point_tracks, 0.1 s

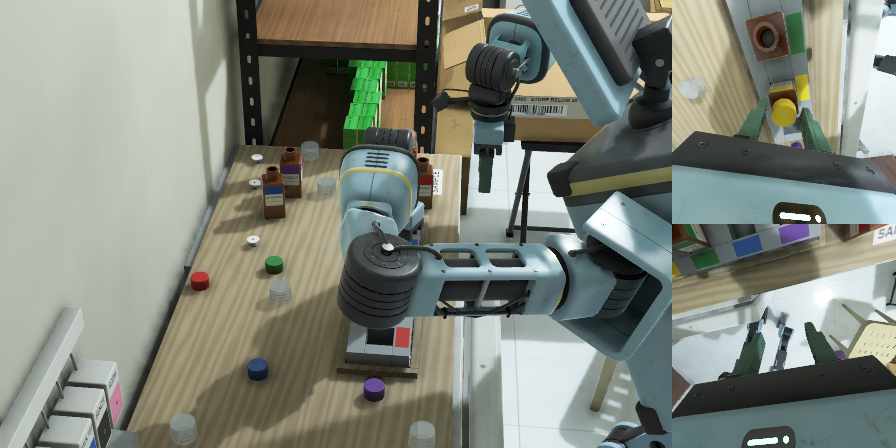R 261 -84 1795, 1 84 55, 12 -55 83, 56. L 80 63 1667, 1 84 55, 85 28 -44, 46. Base. Camera 1102, -1 -83 -55
0: (488.2, 114.0, 1.729)
1: (483.7, 186.3, 1.763)
2: (483.5, 164.2, 1.826)
10: (385.5, 199.1, 1.602)
11: (402.0, 267.6, 1.653)
12: (366.8, 255.6, 1.682)
base: (0.000, 0.000, 0.000)

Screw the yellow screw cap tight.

0: (488.2, 114.1, 1.729)
1: (483.7, 186.4, 1.763)
2: (483.5, 164.3, 1.826)
10: (385.2, 199.2, 1.601)
11: (404.3, 262.1, 1.665)
12: (363.9, 261.1, 1.669)
